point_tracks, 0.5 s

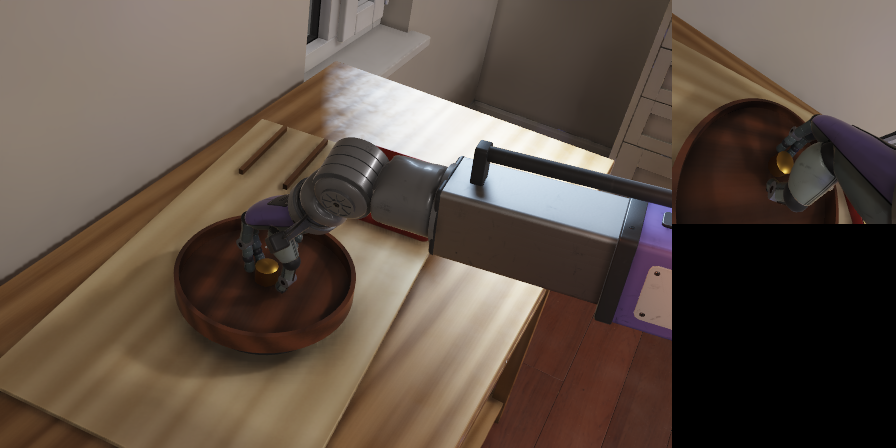R -87 60 936, -8 78 62, -68 -50 54, 37, tips 15 21 122, 24 73 123, 7 73 123, -8 29 73, -18 31 66. Base. Camera 1484, 10 -78 -62
0: (269.3, 194.2, 0.861)
1: (281.4, 282.3, 0.920)
2: (252.9, 258.5, 0.951)
3: (0.015, 0.021, 0.122)
4: (0.024, 0.073, 0.123)
5: (0.007, 0.073, 0.123)
6: (-0.008, 0.029, 0.073)
7: (-0.018, 0.031, 0.066)
base: (0.000, 0.000, 0.000)

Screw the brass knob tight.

0: (270.3, 192.8, 0.862)
1: (288.2, 265.5, 0.945)
2: (245.6, 272.0, 0.928)
3: (0.015, 0.022, 0.122)
4: (0.023, 0.072, 0.123)
6: (-0.008, 0.031, 0.078)
7: (-0.018, 0.033, 0.069)
